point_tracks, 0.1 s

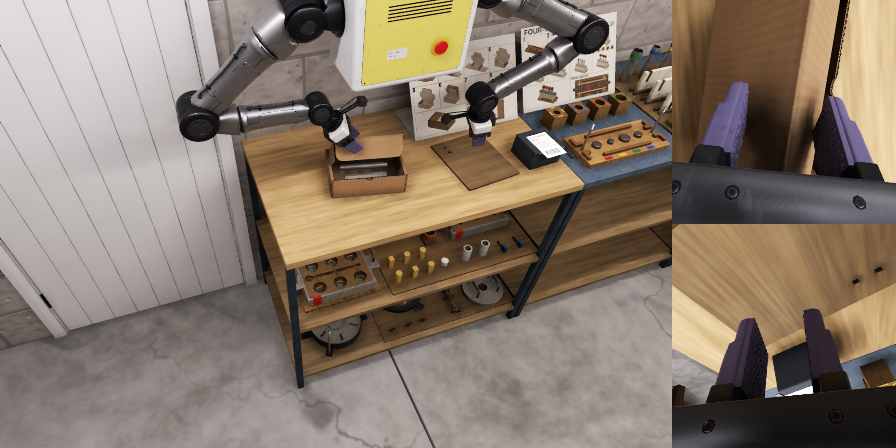R 450 -276 1628, 15 52 84, -11 -83 54, 30. L 56 -249 1530, 61 41 68, 14 78 -60, 51. Base. Camera 1153, 1 -66 -75
0: (479.0, 110.1, 1.528)
1: (477.9, 142.7, 1.615)
2: (473.8, 130.9, 1.642)
10: (329.2, 118.1, 1.449)
11: (355.7, 148.4, 1.509)
12: (351.8, 132.2, 1.551)
base: (0.000, 0.000, 0.000)

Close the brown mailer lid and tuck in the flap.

0: (499.1, 124.7, 1.499)
1: (496.2, 149.7, 1.604)
2: (492.4, 135.5, 1.620)
10: (337.2, 126.3, 1.437)
11: (357.0, 156.5, 1.518)
12: (353.5, 138.0, 1.551)
